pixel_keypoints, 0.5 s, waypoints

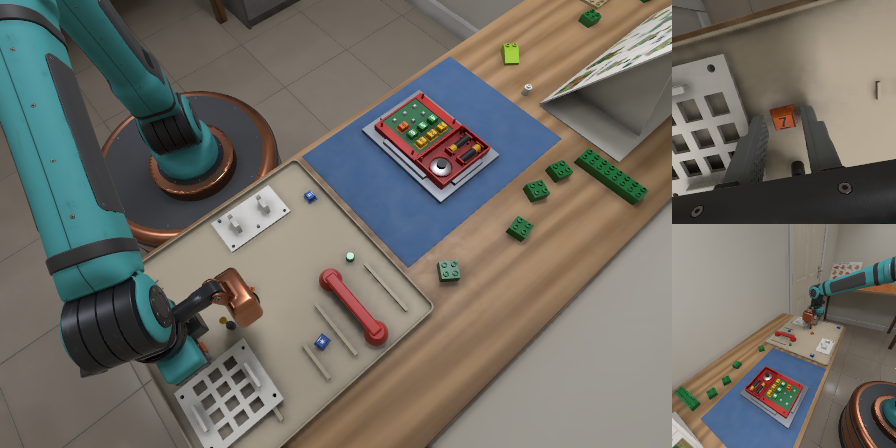R -220 197 604, 3 42 91, -62 -70 35, 30. Camera 646, -3 -42 -91

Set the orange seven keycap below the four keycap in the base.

R326665490363692500356676483
